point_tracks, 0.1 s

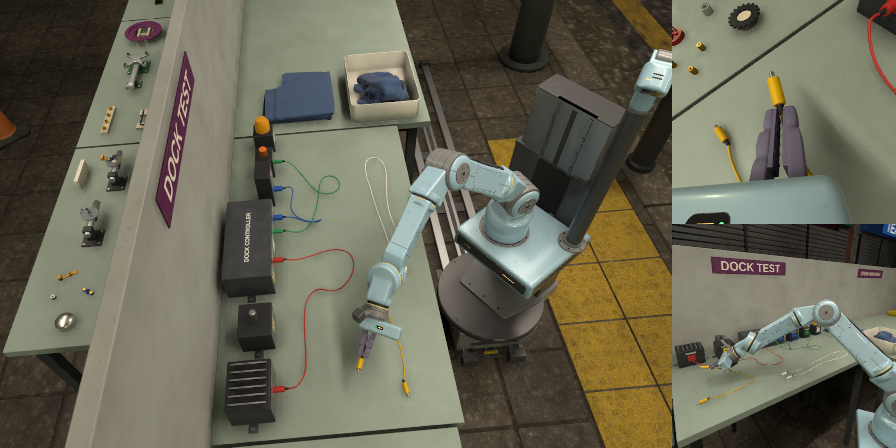R 67 318 1299, -31 94 -11, -92 -27 29, 4. Base. Camera 1297, -5 -63 -77
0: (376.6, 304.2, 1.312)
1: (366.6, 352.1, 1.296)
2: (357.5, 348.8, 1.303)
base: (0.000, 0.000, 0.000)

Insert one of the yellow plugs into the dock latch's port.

0: (375.4, 301.3, 1.318)
1: (359.1, 347.0, 1.304)
2: (352.2, 343.4, 1.311)
